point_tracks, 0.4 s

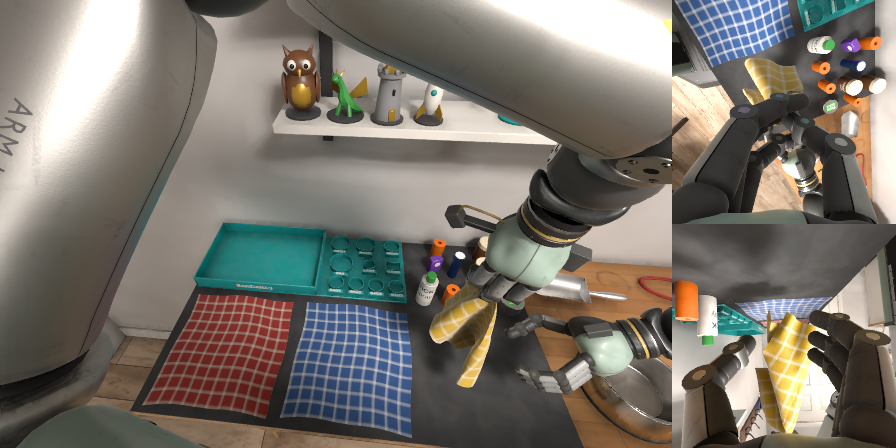R 341 237 528, -82 36 45, -10 69 -72, 56, tips 0 -40 145, 23 34 147, 0 33 147, -23 33 147. L 224 88 424, 2 59 81, 51 -70 50, 0, tips 0 6 143, 23 14 138, 0 -7 149, -23 15 139. Base. Camera 651, 0 -72 -69
0: (602.6, 341.7, 0.474)
1: (514.2, 333.0, 0.555)
2: (529.4, 374.9, 0.501)
3: (0.000, -0.040, 0.145)
4: (0.023, 0.034, 0.147)
5: (0.000, 0.033, 0.147)
6: (-0.023, 0.033, 0.147)
10: (530.7, 238.0, 0.327)
11: (489.1, 277.4, 0.429)
12: (485.7, 288.3, 0.419)
13: (0.000, 0.006, 0.143)
14: (0.023, 0.014, 0.138)
15: (0.000, -0.007, 0.149)
16: (-0.023, 0.015, 0.139)
base: (0.000, 0.000, 0.000)

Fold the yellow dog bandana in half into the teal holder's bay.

0: (604.1, 345.5, 0.472)
1: (515.3, 336.6, 0.547)
2: (528.6, 373.8, 0.499)
3: (0.000, -0.034, 0.145)
4: (0.023, 0.031, 0.146)
5: (0.000, 0.030, 0.147)
6: (-0.023, 0.030, 0.147)
10: (533.5, 232.7, 0.323)
11: (492.1, 274.9, 0.424)
12: (485.8, 284.1, 0.416)
13: (0.000, -0.019, 0.126)
15: (0.000, 0.017, 0.137)
16: (-0.023, 0.016, 0.138)
